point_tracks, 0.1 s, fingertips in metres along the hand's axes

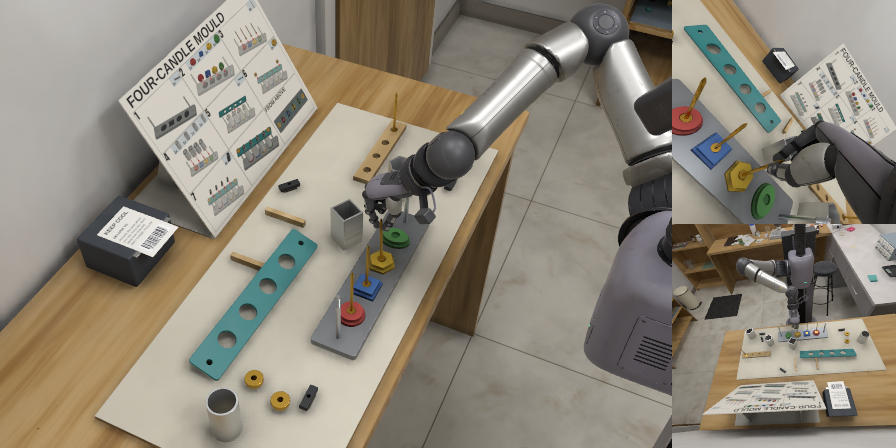R 74 -1 1308, 0 69 72, -90 -31 30, 0, tips 13 31 105, 13 46 106, 6 37 61, -8 34 54. Base. Camera 1063, 0 -69 -72
0: (383.2, 168.3, 1.222)
1: (385.6, 224.4, 1.305)
2: (374.4, 220.6, 1.311)
3 thumb: (0.013, 0.031, 0.105)
4 index: (0.013, 0.046, 0.106)
5 middle: (0.006, 0.037, 0.061)
6 ring: (-0.008, 0.034, 0.054)
base: (0.000, 0.000, 0.000)

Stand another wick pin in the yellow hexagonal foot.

0: (383.1, 168.1, 1.221)
1: (385.4, 224.2, 1.305)
2: (374.3, 220.4, 1.311)
3 thumb: (0.013, 0.029, 0.105)
4 index: (0.013, 0.049, 0.106)
